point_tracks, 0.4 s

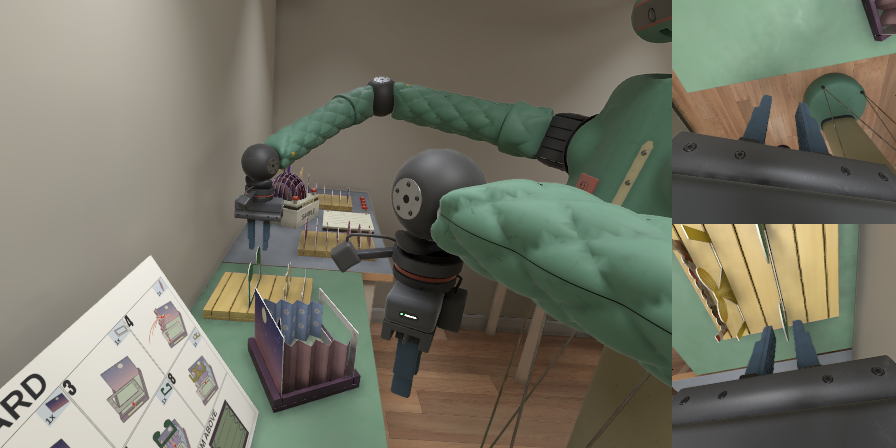R -196 51 965, -9 94 33, -100 -8 -4, 22. L 80 168 432, -8 94 33, 40 -27 88, 30. Camera 519, 8 -94 -33
0: (258.7, 197.7, 0.925)
1: (266.0, 243.9, 0.966)
2: (249.2, 242.6, 0.964)
10: (422.3, 277.1, 0.393)
11: (410.3, 358.7, 0.454)
12: (399.8, 385.9, 0.411)

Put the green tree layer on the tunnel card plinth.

0: (258.2, 205.2, 0.931)
1: (265.6, 251.0, 0.972)
2: (249.0, 249.7, 0.970)
10: (422.3, 277.3, 0.392)
11: (410.2, 358.9, 0.454)
12: (399.6, 386.1, 0.410)
